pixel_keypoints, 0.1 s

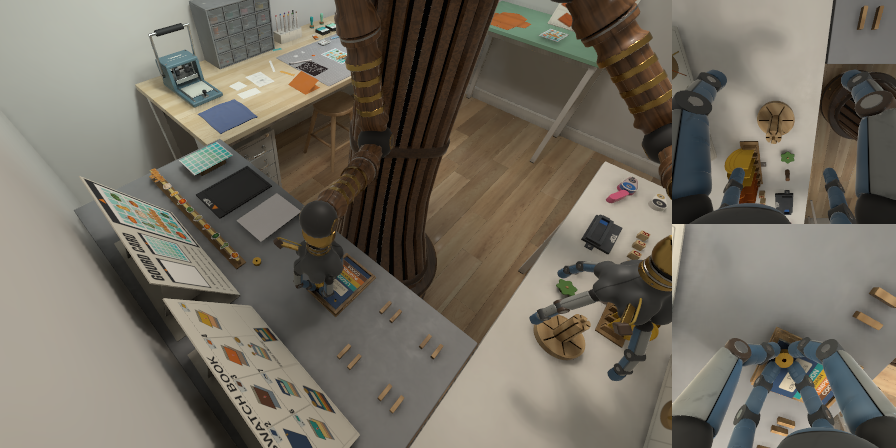R -47 166 912, -3 62 78, 89 -33 31, 23, tips 0 -21 180, 22 0 180, 0 22 180, -21 0 179. L 536 201 687, -3 62 78, -100 -1 -3, 195, tips 0 110 179, 110 0 179, 0 -110 179, -110 0 179. Base. Camera 859, 3 -62 -78

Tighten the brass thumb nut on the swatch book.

R482552501479588504487583498t500508495i487500492m500485492r512500493 L791601500700639500798639500 B500500500
